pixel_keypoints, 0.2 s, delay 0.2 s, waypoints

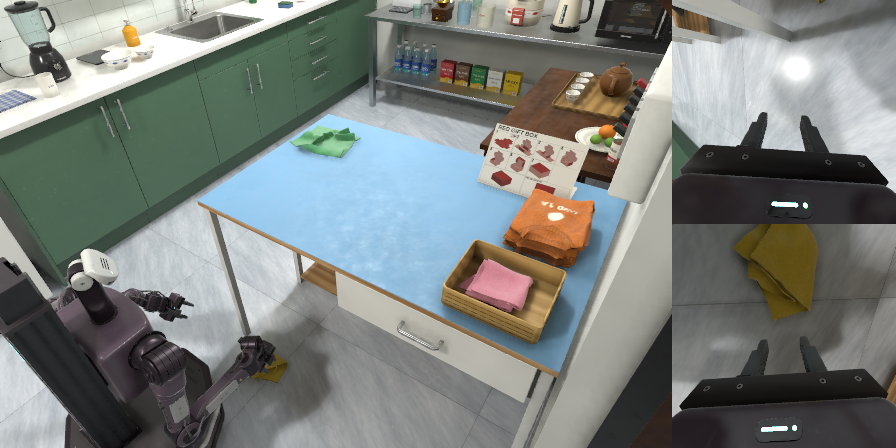R -269 573 1833, 20 60 77, 48 -75 45, 45. L -653 381 1984, 39 32 86, -45 88 -13, 47. Base. Camera 1739, -6 -77 -63

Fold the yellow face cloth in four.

R430689544433721533441702539 L332621500 B500500500
